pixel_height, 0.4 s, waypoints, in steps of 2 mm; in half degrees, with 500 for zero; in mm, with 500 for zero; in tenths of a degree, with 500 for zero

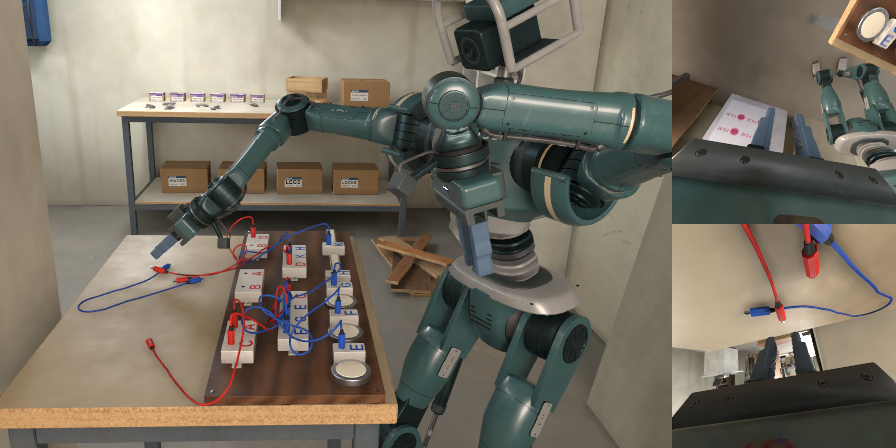R -388 512 1324, -73 68 4, -4 1 -100, 22. L 189 290 740, 26 97 4, -18 1 98, 26. Base. Camera 1432, 1 31 95, 100 -3 0

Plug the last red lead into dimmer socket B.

R157263443500499508500 L477259571 B500500500
